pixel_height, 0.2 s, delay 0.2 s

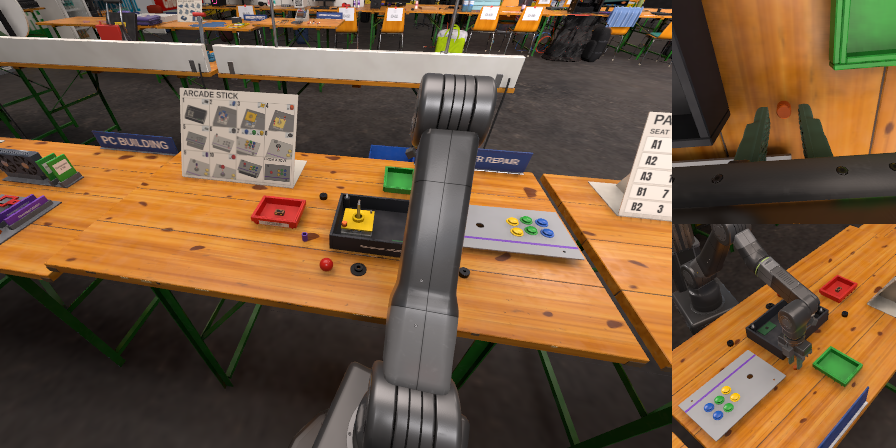R 297 537 722, 0 100 0, 17 0 98, 27. Base. Camera 569, 0 67 74, 100 0 0

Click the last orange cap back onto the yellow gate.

R428201015500500500500 B500500500
